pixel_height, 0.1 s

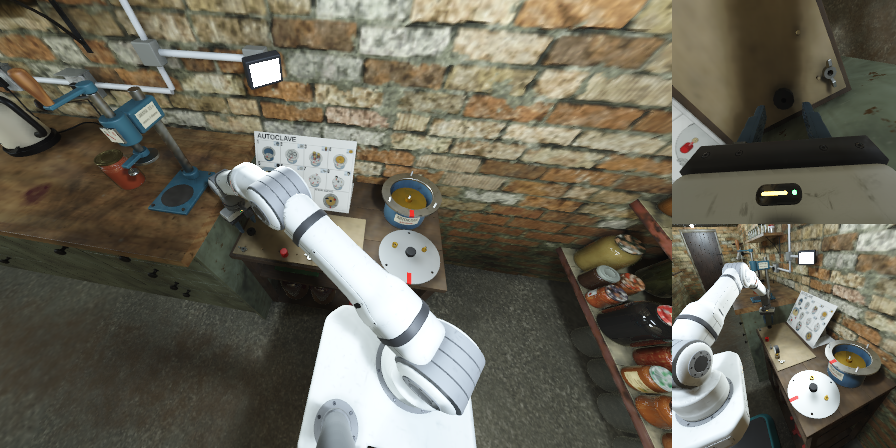R -348 718 507, 0 100 0, -59 0 -81, 50. Camera 789, 0 82 58, 100 0 0

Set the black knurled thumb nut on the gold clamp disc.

R249229035500500500500
